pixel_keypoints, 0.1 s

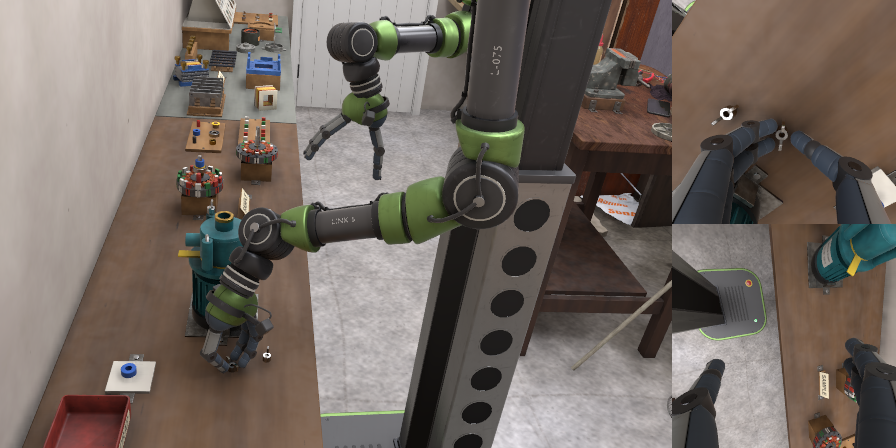R 16 -124 1331, -35 87 34, -93 -27 -26, 126, tips 0 -75 146, 12 74 147, -12 74 147. L -177 230 1124, -9 86 51, -70 31 -65, 15, tips 0 16 145, 12 -16 147, -12 -17 147. Base. Camera 1607, 9 -86 -51

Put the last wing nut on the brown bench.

R529323500i500500500m500500500 L396594485386688485405673487t500499500i500500500m500501500 B500500500
